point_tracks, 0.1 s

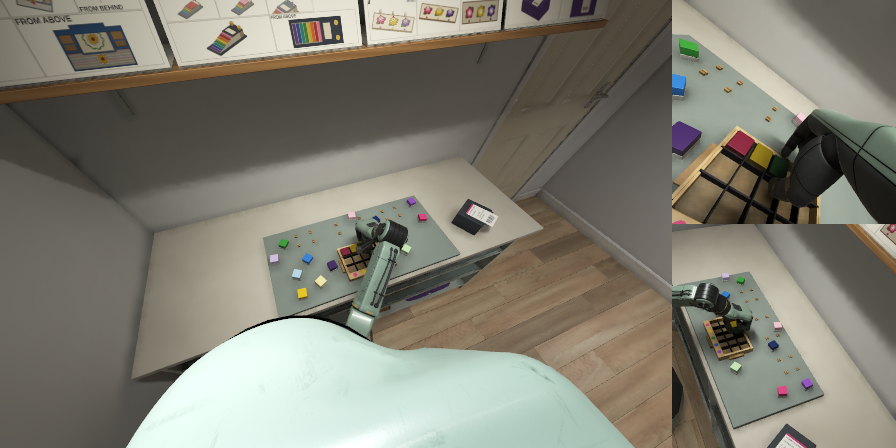R 109 82 905, 0 61 79, -32 -75 58, 24, tips 19 27 148, 20 87 150, 8 52 81, -13 49 71. Base. Camera 826, 0 -61 -79
0: (365.0, 225.5, 0.809)
1: (364.0, 247.7, 0.892)
2: (359.8, 238.9, 0.918)
3: (0.019, 0.027, 0.148)
4: (0.020, 0.087, 0.150)
5: (0.008, 0.052, 0.081)
6: (-0.013, 0.049, 0.071)
base: (0.000, 0.000, 0.000)

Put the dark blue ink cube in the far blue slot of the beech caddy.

0: (365.9, 221.7, 0.800)
1: (364.9, 244.5, 0.883)
2: (360.6, 235.7, 0.908)
3: (0.019, 0.025, 0.148)
4: (0.020, 0.086, 0.150)
5: (0.008, 0.052, 0.088)
6: (-0.013, 0.048, 0.078)
